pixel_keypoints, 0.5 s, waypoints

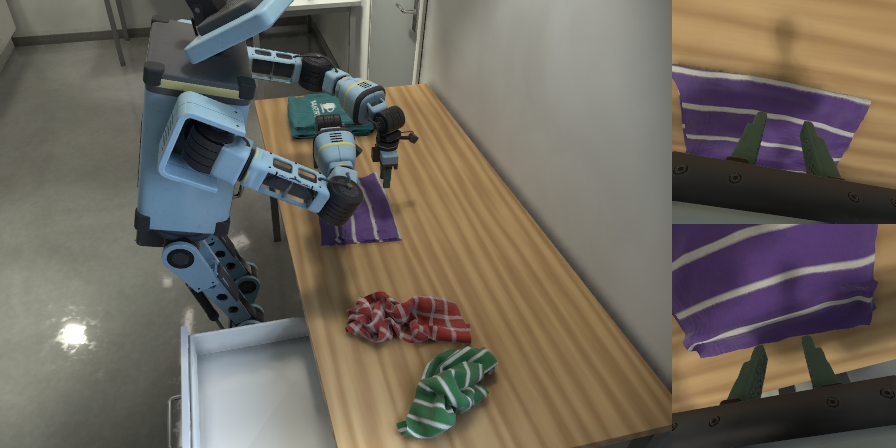R -22 -117 1708, 0 77 64, 12 64 -76, 41. L 152 -138 1725, 0 77 64, 12 64 -76, 40. Base. Camera 1893, 0 -77 -64

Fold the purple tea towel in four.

R491413525490452523492469524 L548404525547460524544443523 B500500500
